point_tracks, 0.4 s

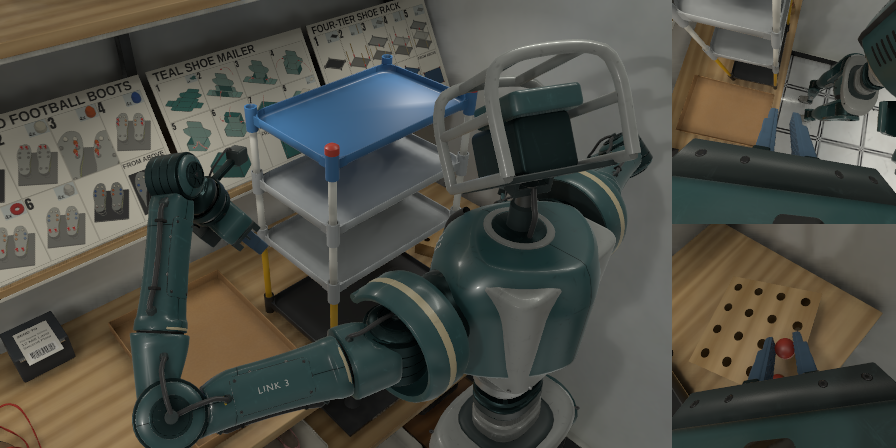R 414 15 1704, -1 17 99, 100 -4 2, 25. L -131 28 986, 39 43 81, 66 48 -58, 18. Base. Camera 1127, -1 -80 -60
0: (496.7, 221.1, 1.586)
1: (476.9, 228.8, 1.704)
2: (493.1, 228.2, 1.704)
10: (211.0, 206.4, 0.888)
11: (260.0, 246.5, 0.975)
12: (246.0, 234.6, 0.997)
base: (0.000, 0.000, 0.000)

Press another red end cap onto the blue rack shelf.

0: (491.4, 187.9, 1.553)
1: (476.1, 197.9, 1.671)
2: (483.4, 197.6, 1.671)
10: (211.0, 206.5, 0.888)
11: (260.0, 246.6, 0.975)
12: (246.0, 234.6, 0.997)
